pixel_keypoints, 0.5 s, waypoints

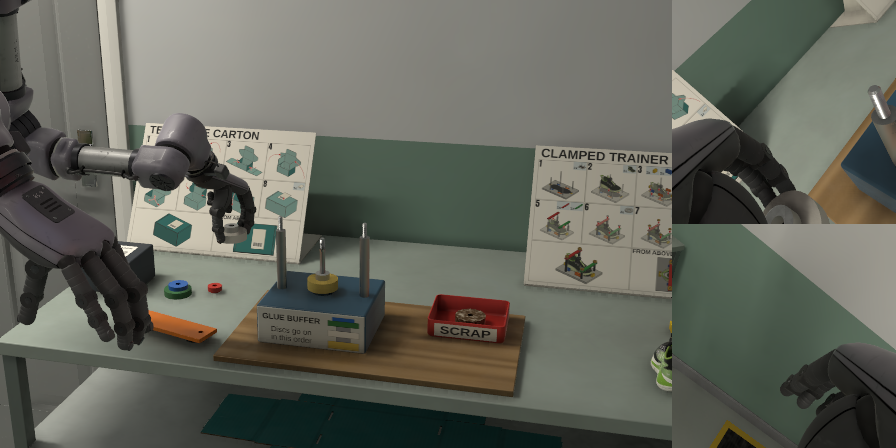R -240 90 879, 0 94 33, 97 8 -23, 96, tips 15 -12 123, 26 105 124, 5 106 125, -16 106 122, -40 102 103. L -193 13 1731, 1 94 33, -57 27 -78, 47, tips 15 -15 124, 23 -76 125, 5 -77 125, -12 -42 57, -27 -38 53. Base. Camera 763, 0 -94 -33

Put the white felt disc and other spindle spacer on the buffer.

R235460500 L434341462427443466444434460t501485498i499507499m500509498r500498499l500499498
